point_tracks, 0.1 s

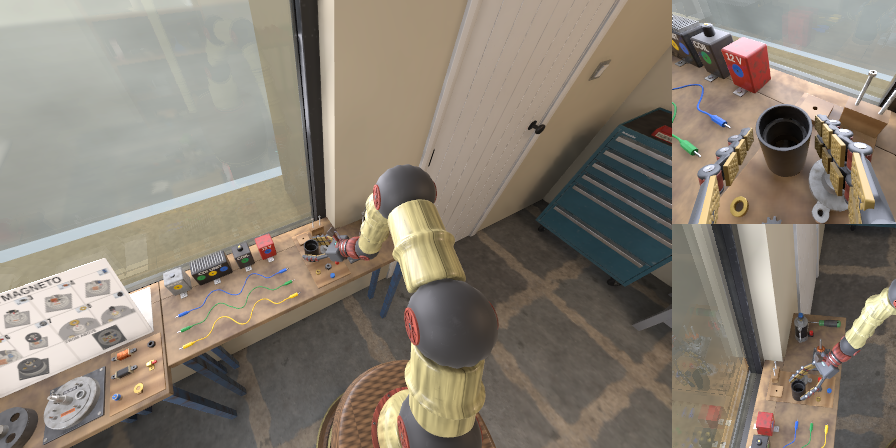R -95 101 1073, -72 8 69, 47 -68 57, 76. Camera 948, 0 -65 -76
0: (332.7, 247.4, 0.990)
1: (305.2, 256.9, 1.045)
2: (317.5, 239.6, 1.100)

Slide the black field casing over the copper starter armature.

0: (332.1, 247.6, 0.992)
1: (304.7, 257.0, 1.047)
2: (317.0, 239.6, 1.102)
